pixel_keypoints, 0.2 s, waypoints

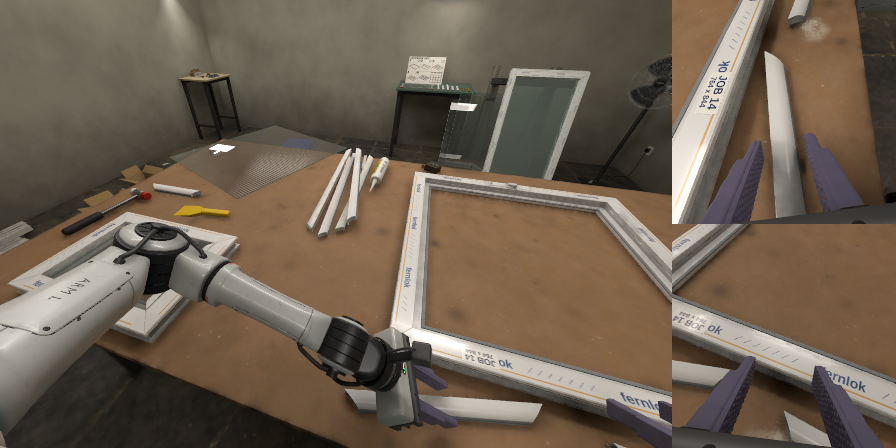R 452 276 372, 3 12 99, 100 3 -4, 64. L 193 322 460, 71 59 39, -7 61 -79, 47. Base. Head 17 38. Camera 572, 0 -79 -61

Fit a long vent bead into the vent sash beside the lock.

L566733516611800515602737514 B500500500
